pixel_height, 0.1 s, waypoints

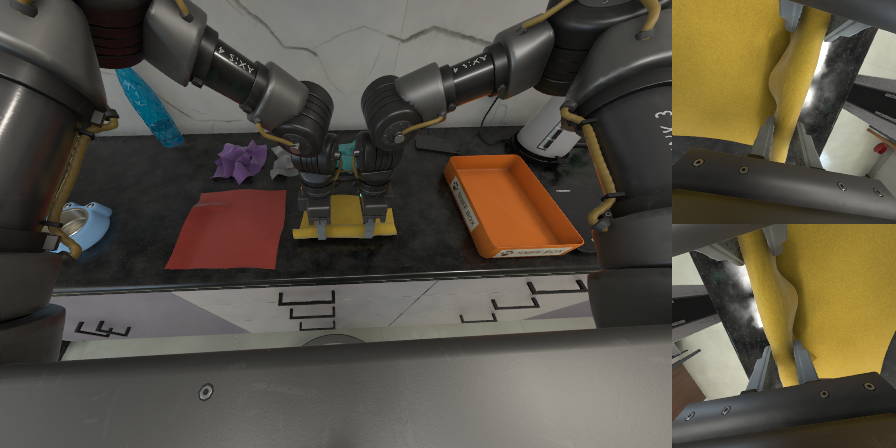R 80 474 305, 1 98 -19, -3 19 98, 26. L -35 474 301, 1 98 -19, 4 -19 -98, 26. Base. Head -3 56. Camera 518, 0 83 56, 100 0 0

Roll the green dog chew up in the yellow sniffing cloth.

R367227047481500499498 L321228047481500499497 B500500499 E499500
